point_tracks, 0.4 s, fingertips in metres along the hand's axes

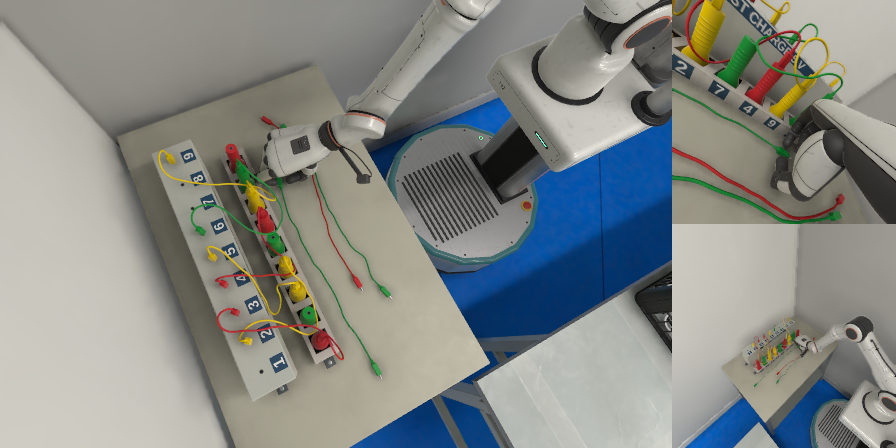R -140 -107 958, -33 26 91, -91 17 -38, 8, tips 24 46 155, 25 88 157, 9 62 106, -14 57 94, -30 55 85. Base. Camera 891, 7 -31 -95
0: (290.3, 161.0, 0.849)
1: (284.9, 179.8, 0.964)
2: (274.2, 181.3, 0.953)
3 thumb: (0.024, 0.046, 0.155)
4 index: (0.025, 0.088, 0.157)
5 middle: (0.009, 0.062, 0.106)
6 ring: (-0.014, 0.057, 0.094)
7 little: (-0.030, 0.055, 0.085)
base: (0.000, 0.000, 0.000)

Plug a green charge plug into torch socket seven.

0: (295.1, 159.9, 0.851)
1: (294.3, 177.6, 0.968)
2: (283.5, 179.5, 0.960)
3 thumb: (0.025, 0.045, 0.154)
4 index: (0.025, 0.088, 0.156)
7 little: (-0.030, 0.055, 0.084)
